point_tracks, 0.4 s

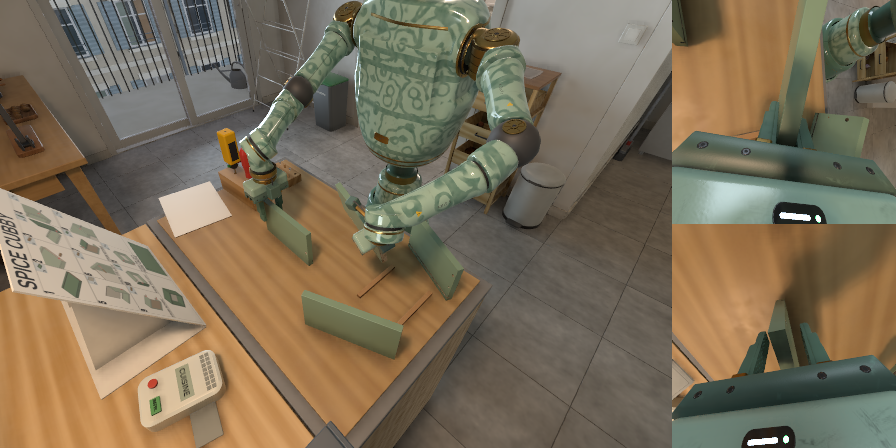R -186 -34 929, 1 73 68, 73 -47 50, 44. L 98 40 822, 2 20 98, 86 -50 8, 16. Base. Camera 704, -1 -73 -68
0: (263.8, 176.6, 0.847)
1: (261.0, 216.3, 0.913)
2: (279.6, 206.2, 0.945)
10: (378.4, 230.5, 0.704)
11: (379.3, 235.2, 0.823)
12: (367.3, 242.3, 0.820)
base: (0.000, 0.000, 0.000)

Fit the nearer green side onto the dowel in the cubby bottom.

0: (264.9, 180.9, 0.857)
1: (261.9, 220.0, 0.923)
2: (280.2, 209.9, 0.955)
10: (378.6, 230.5, 0.704)
11: (376.7, 236.5, 0.823)
12: (370.0, 240.5, 0.821)
